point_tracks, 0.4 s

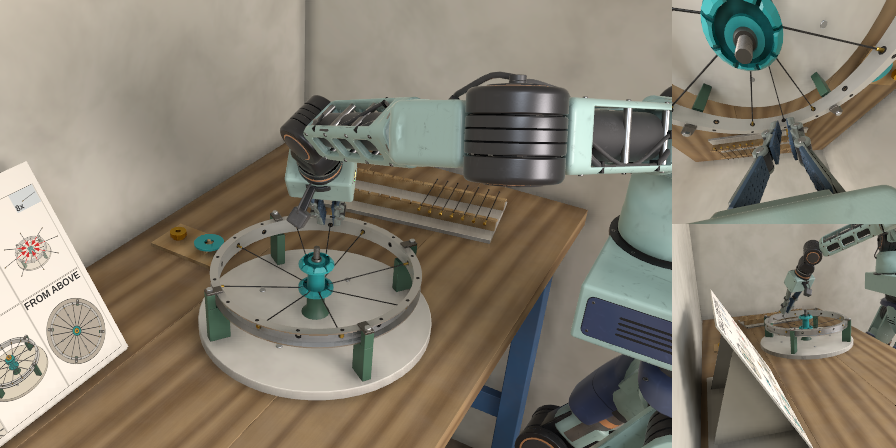R -11 -16 1256, 6 38 92, -99 -9 10, 13. Base. Camera 752, 3 -86 -51
0: (322.5, 181.6, 1.145)
1: (338.0, 214.1, 1.255)
2: (317.8, 212.2, 1.258)
base: (0.000, 0.000, 0.000)

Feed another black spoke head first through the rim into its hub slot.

0: (320.1, 210.4, 1.158)
1: (336.2, 239.0, 1.268)
2: (316.2, 237.0, 1.271)
